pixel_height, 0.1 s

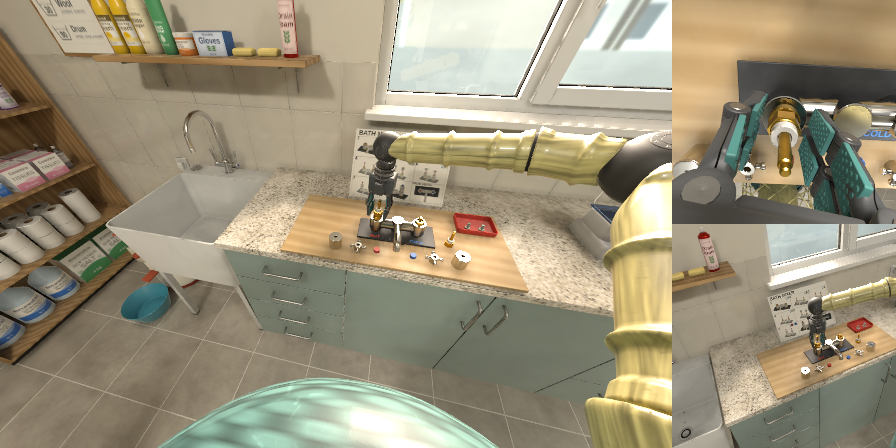R 152 498 636, 1 100 0, 90 -1 -43, 45. Base. Camera 611, 0 66 75, 100 0 0

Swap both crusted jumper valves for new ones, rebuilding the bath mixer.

R377209113500450500500 B500500500
